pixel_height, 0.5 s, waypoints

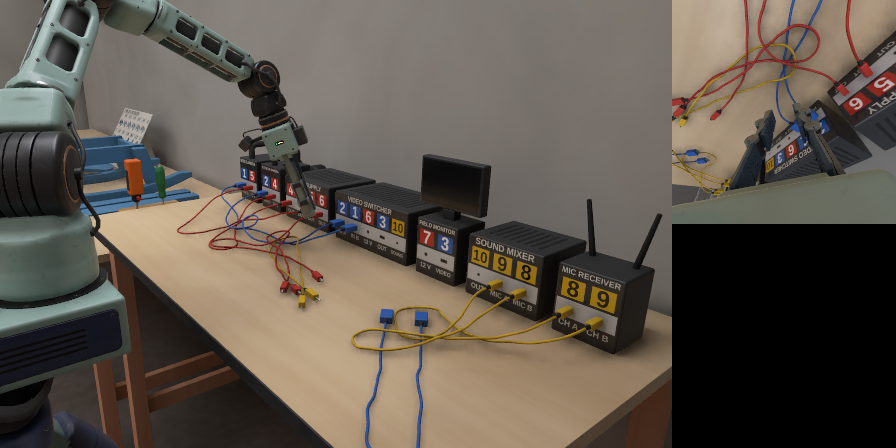R -62 312 1134, 34 94 1, -1 -1 100, 34. Base. Camera 415, 0 30 95, 100 0 0

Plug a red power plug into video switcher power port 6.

R311220104501598503500 B500500500
